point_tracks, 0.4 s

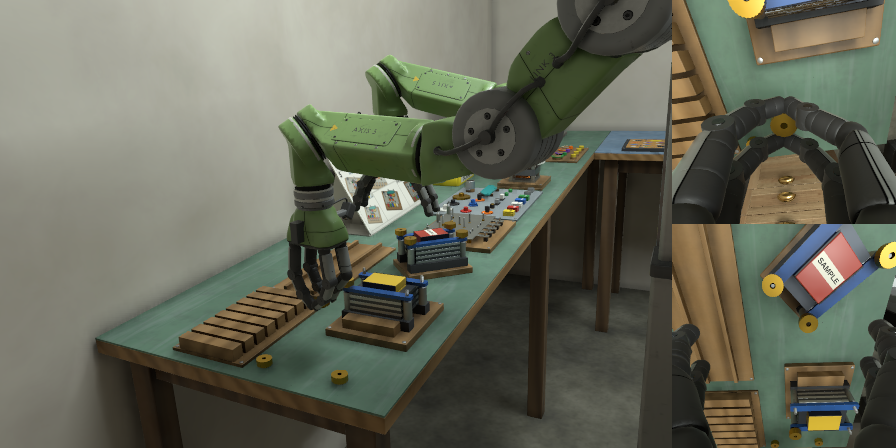R 120 -35 1205, 8 96 28, 86 8 -50, 126, tips 18 -80 143, 18 80 143, -18 80 143, -18 -80 143. L -23 115 930, 6 96 28, 76 14 -64, 0, tips 19 5 146, 18 -5 146, -18 -5 146, -18 5 146. Base. Camera 464, -7 -96 -28
0: (391.1, 147.4, 1.172)
1: (362.3, 203.7, 1.242)
2: (427.7, 208.3, 1.169)
3: (0.018, -0.080, 0.143)
4: (0.018, 0.080, 0.143)
5: (-0.018, 0.080, 0.143)
6: (-0.018, -0.080, 0.143)
10: (315.1, 223.2, 0.896)
11: (325.3, 297.7, 0.924)
12: (315.8, 294.9, 0.936)
13: (0.019, 0.005, 0.146)
14: (0.018, -0.005, 0.146)
15: (-0.018, -0.005, 0.146)
16: (-0.018, 0.005, 0.146)
base: (0.000, 0.000, 0.000)

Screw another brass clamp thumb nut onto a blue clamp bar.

0: (390.9, 147.5, 1.172)
1: (362.1, 203.8, 1.242)
2: (427.5, 208.3, 1.169)
4: (0.018, 0.080, 0.144)
5: (-0.018, 0.079, 0.144)
6: (-0.018, -0.079, 0.144)
10: (366.7, 200.6, 0.907)
11: (376.7, 272.8, 0.942)
12: (364.6, 274.7, 0.938)
13: (0.019, -0.016, 0.134)
14: (0.018, 0.024, 0.127)
15: (-0.018, 0.027, 0.126)
16: (-0.018, -0.027, 0.126)
